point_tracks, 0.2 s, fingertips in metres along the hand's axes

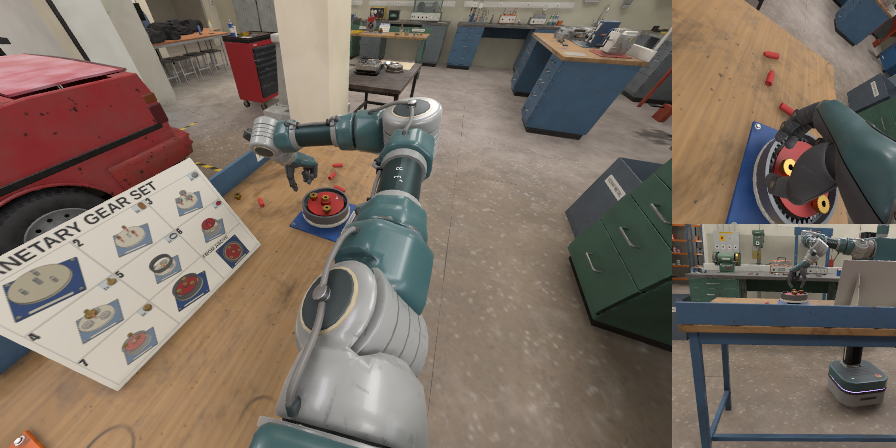R -112 -132 728, -1 70 72, 60 -57 56, 39, tips 15 20 124, 24 74 125, 7 73 126, -10 40 66, -22 39 60. Base. Head -78 46. Camera 1393, 0 -70 -72
0: (296.3, 147.9, 0.642)
1: (294.3, 186.8, 0.712)
2: (306.6, 178.3, 0.745)
3 thumb: (0.015, 0.020, 0.124)
4 index: (0.024, 0.074, 0.125)
5 middle: (0.007, 0.073, 0.126)
6 ring: (-0.010, 0.040, 0.066)
7 little: (-0.022, 0.039, 0.060)
base: (0.000, 0.000, 0.000)
head: (-1.364, 0.798)

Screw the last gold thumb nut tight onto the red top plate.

0: (281.2, 148.5, 0.660)
1: (281.7, 186.9, 0.728)
2: (292.3, 177.7, 0.764)
5 middle: (0.007, 0.074, 0.126)
6 ring: (-0.010, 0.040, 0.065)
7 little: (-0.021, 0.039, 0.059)
head: (-1.363, 0.798)
